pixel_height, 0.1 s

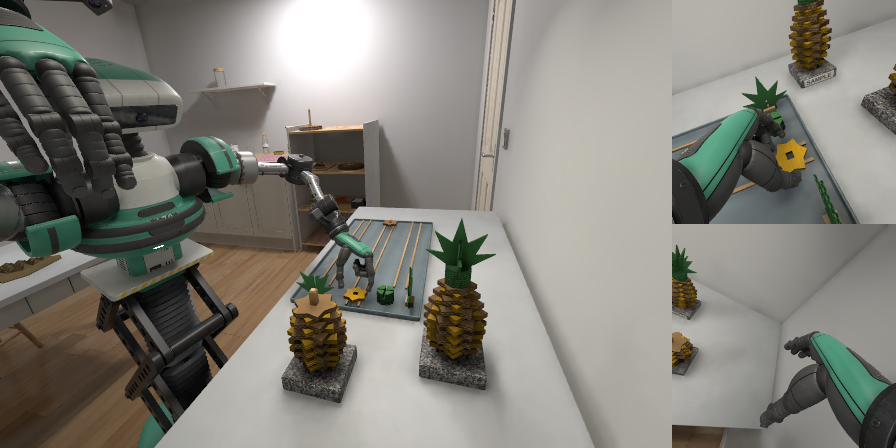R -224 39 275, 0 100 0, 83 0 -56, 96, tips 15 -12 123, 21 106 124, 4 106 125, -13 107 122, -28 104 102. L 20 424 685, -13 91 -39, -94 1 33, 37, tips 15 -11 125, 15 -83 126, 6 -44 75, -10 -40 66, -22 -39 60. Base. Camera 468, -2 35 94, 100 7 0

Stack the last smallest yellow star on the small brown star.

R087172429t500500500 L355290028499500501499t500499500i500501500m499500500r500500500l500500500 B500500500
